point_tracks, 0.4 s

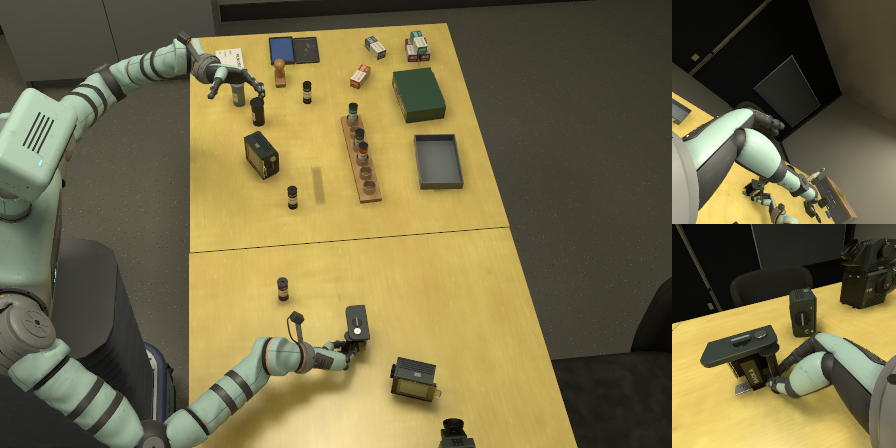R 23 268 1662, 37 -18 91, 85 47 -24, 1, tips 13 30 104, 13 49 106, 5 38 53. L -205 -267 1566, 15 69 -71, -99 9 -13, 81, tips 13 10 103, 18 -89 104, 3 -89 105. Camera 2258, 2 -60 -80
0: (324.6, 365.6, 1.553)
1: (341.4, 343.6, 1.665)
2: (349.5, 348.5, 1.660)
3: (0.013, 0.030, 0.104)
4: (0.013, 0.049, 0.106)
5: (0.005, 0.038, 0.053)
10: (231.4, 61.2, 1.651)
11: (210.0, 94.3, 1.559)
12: (259.3, 90.9, 1.572)
13: (0.013, 0.010, 0.103)
14: (0.018, -0.089, 0.104)
15: (0.003, -0.089, 0.105)

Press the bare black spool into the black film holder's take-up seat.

0: (327.2, 365.4, 1.557)
1: (345.9, 342.7, 1.667)
2: (353.8, 347.2, 1.662)
3: (0.014, 0.040, 0.101)
4: (0.015, 0.038, 0.102)
